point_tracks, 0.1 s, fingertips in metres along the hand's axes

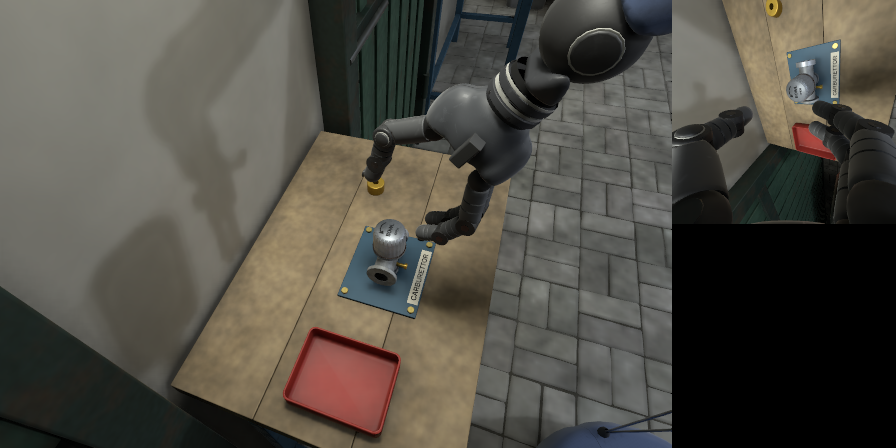R 91 -34 524, -42 44 80, 74 68 1, 78, tips 0 -54 177, 15 47 178, -15 47 178. Camera 599, -8 -61 -79
0: (468.3, 141.0, 0.429)
1: (377.6, 171.1, 0.524)
2: (433.1, 222.4, 0.525)
3 thumb: (0.000, -0.054, 0.177)
4 index: (0.015, 0.047, 0.178)
5 middle: (-0.015, 0.047, 0.178)

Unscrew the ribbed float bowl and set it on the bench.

0: (465.1, 143.3, 0.450)
1: (388.0, 178.7, 0.551)
2: (433.5, 226.3, 0.537)
3 thumb: (0.000, -0.049, 0.177)
4 index: (0.015, 0.041, 0.178)
5 middle: (-0.015, 0.041, 0.178)
